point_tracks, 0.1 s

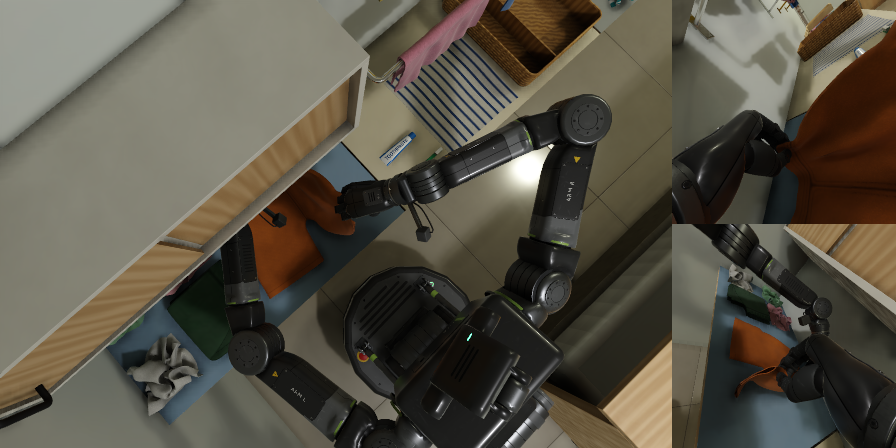R 38 -23 1031, -24 16 96, -95 14 -27, 0, tips 16 46 120, 20 60 126, 4 57 125, -12 53 122, -28 54 109. L -150 -156 1132, 9 -21 97, -44 87 23, 0, tips 15 -46 121, 21 -59 126, 4 -55 125, -12 -53 121, -28 -55 109. Base. Camera 1179, 0 -12 -99
0: (367.2, 202.6, 0.916)
1: (355.2, 212.7, 1.034)
2: (347.1, 213.8, 1.028)
3: (0.016, 0.046, 0.120)
4: (0.020, 0.060, 0.126)
5: (0.004, 0.057, 0.125)
6: (-0.012, 0.053, 0.122)
7: (-0.028, 0.054, 0.109)
10: (265.4, 166.5, 1.015)
11: (275.3, 166.1, 1.135)
12: (278.5, 159.1, 1.130)
13: (0.015, -0.046, 0.121)
14: (0.021, -0.059, 0.126)
15: (0.004, -0.055, 0.125)
16: (-0.012, -0.053, 0.121)
17: (-0.028, -0.055, 0.109)
base: (0.000, 0.000, 0.000)

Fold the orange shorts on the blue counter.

0: (358.6, 209.5, 0.904)
1: (346.1, 219.5, 1.021)
2: (338.0, 220.8, 1.015)
3: (0.018, 0.065, 0.111)
4: (0.020, 0.042, 0.118)
5: (0.004, 0.049, 0.122)
7: (-0.028, 0.055, 0.109)
10: (258.8, 170.8, 1.011)
11: (270.8, 169.2, 1.130)
12: (274.0, 162.3, 1.125)
13: (0.017, -0.061, 0.114)
14: (0.020, -0.045, 0.121)
15: (0.005, -0.050, 0.122)
16: (-0.012, -0.052, 0.122)
17: (-0.028, -0.054, 0.109)
